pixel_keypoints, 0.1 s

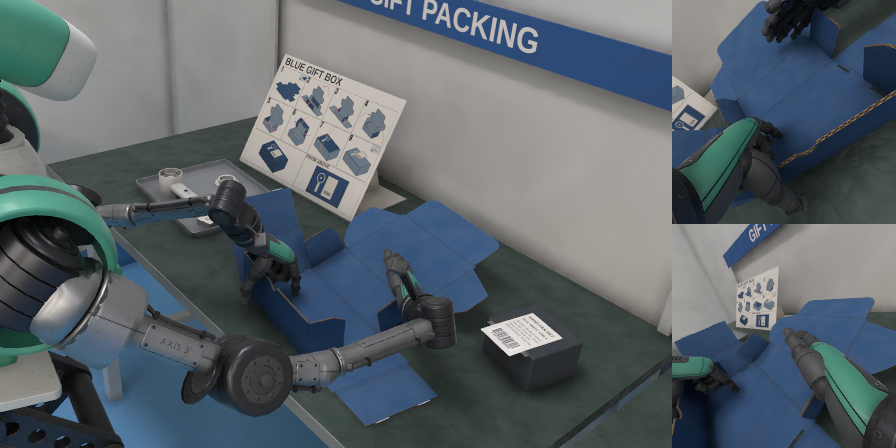R 55 127 1297, -73 22 64, 46 -53 71, 30, tips 56 104 74, 27 143 96, 4 153 102, -18 145 98, -40 123 85. L -122 133 1360, -16 89 42, -83 11 -54, 65, tips 17 8 123, 15 -100 125, 6 -44 74, -10 -40 66, -21 -39 59. Base. Camera 817, 6 -87 -49

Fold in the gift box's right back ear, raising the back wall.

R576587492515623489527593492t500500500i500500500m500500500r500500500l500500500 L443529506417615507449608502t500499500i501509502m500499499r500500500l500500500 B500500500
